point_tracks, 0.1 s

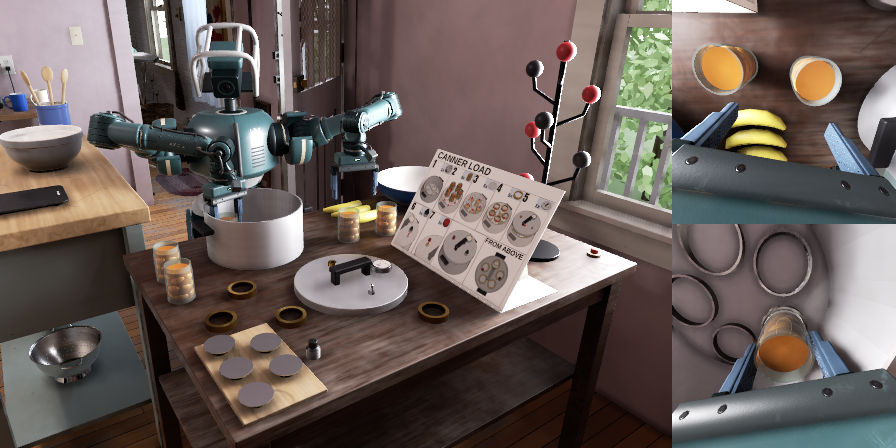R -301 -3 1450, -1 92 40, -69 28 -67, 63. L 54 -93 1540, 0 92 39, -95 12 -28, 110. Base. Camera 638, 0 -92 -39
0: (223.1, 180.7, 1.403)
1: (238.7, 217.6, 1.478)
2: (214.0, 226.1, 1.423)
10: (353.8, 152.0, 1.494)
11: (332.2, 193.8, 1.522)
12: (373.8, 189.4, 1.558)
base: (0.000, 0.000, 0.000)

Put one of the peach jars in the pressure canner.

0: (223.0, 181.7, 1.405)
1: (240.6, 217.7, 1.485)
2: (211.6, 227.8, 1.419)
10: (353.8, 151.9, 1.494)
11: (332.2, 193.8, 1.522)
12: (373.8, 189.4, 1.558)
